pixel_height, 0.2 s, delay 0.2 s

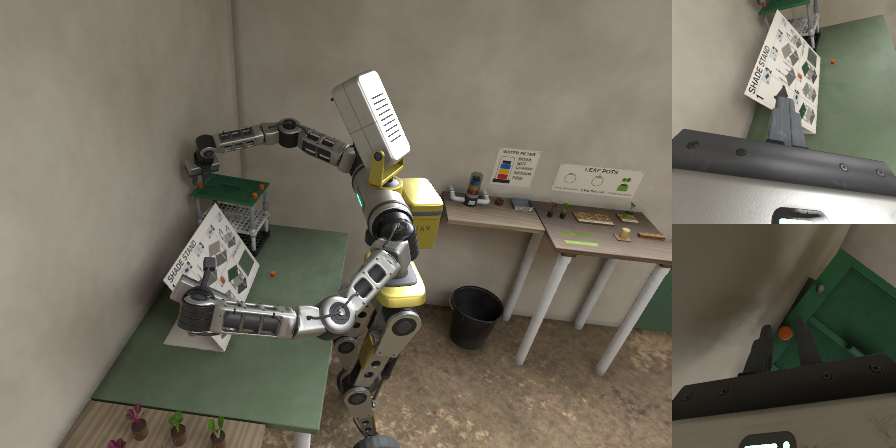R -463 798 1462, -30 87 40, 80 0 60, 27. L -273 713 791, -21 43 88, 87 49 -3, 0. Base. Camera 1073, 4 55 84, 100 -6 0

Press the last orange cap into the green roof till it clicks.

R198178281500500500500 L202284360 B500500500
